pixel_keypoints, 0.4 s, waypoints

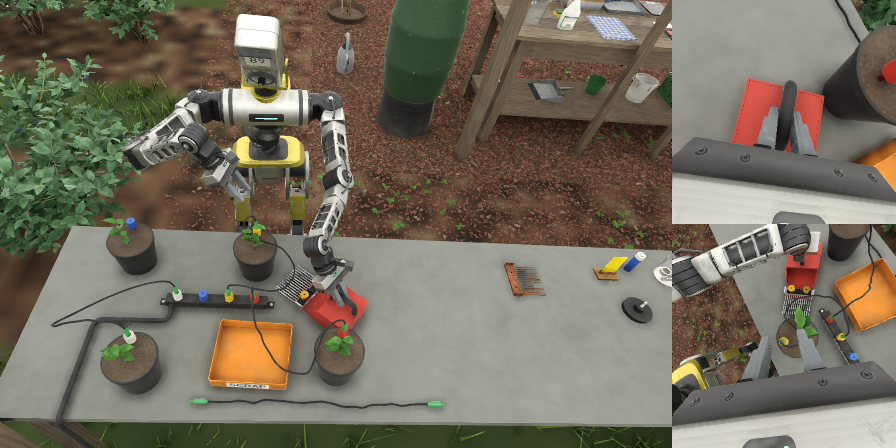R -268 -90 1266, 48 63 61, -26 76 -59, 36. L 21 234 1369, 39 81 44, -59 58 -56, 17. Base. Camera 1295, 9 -64 -76

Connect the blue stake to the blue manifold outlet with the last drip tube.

L494564502505613504509607497 B500500500
